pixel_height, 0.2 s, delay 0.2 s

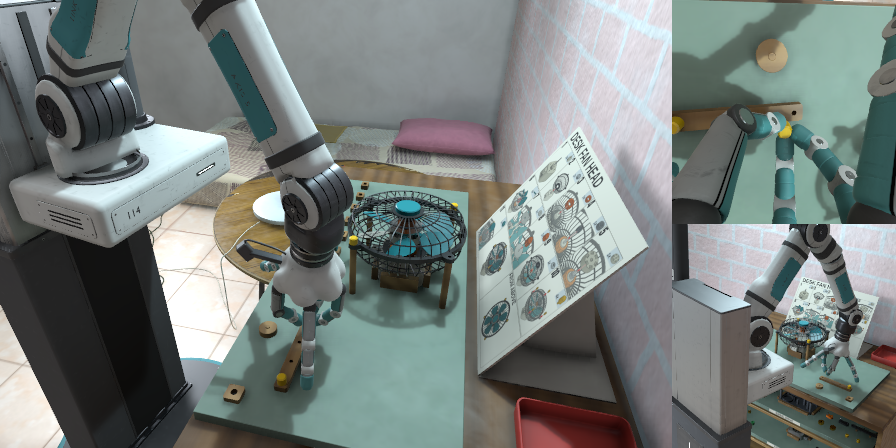R -48 507 550, -10 97 21, 93 1 37, 7, tips 0 -11 145, 111 -36 131, 8 10 145, -6 10 145, -111 -37 130. Base. Camera 567, 0 52 85, 100 0 0

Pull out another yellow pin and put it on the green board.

R305315058499500499511t500529476i502500498m482476478r516477479l500500500 B500500500
